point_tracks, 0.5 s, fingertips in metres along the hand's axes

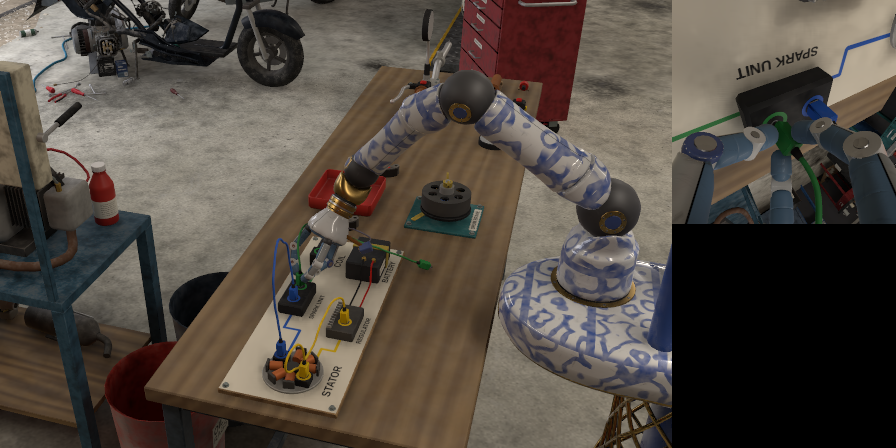R -68 105 1672, -49 87 12, -64 -26 -72, 16, tips 0 -14 145, 15 7 146, -16 6 146. Base. Camera 1857, 0 -86 -51
0: (330.6, 223.5, 1.658)
1: (308.8, 274.3, 1.685)
2: (297.5, 270.6, 1.659)
3 thumb: (0.000, -0.014, 0.145)
4 index: (0.015, 0.007, 0.146)
5 middle: (-0.016, 0.006, 0.146)
base: (0.000, 0.000, 0.000)

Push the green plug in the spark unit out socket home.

0: (309.1, 215.8, 1.612)
1: (309.6, 265.4, 1.675)
2: (291.7, 269.2, 1.646)
3 thumb: (0.000, -0.021, 0.147)
4 index: (0.017, 0.010, 0.147)
5 middle: (-0.019, 0.013, 0.147)
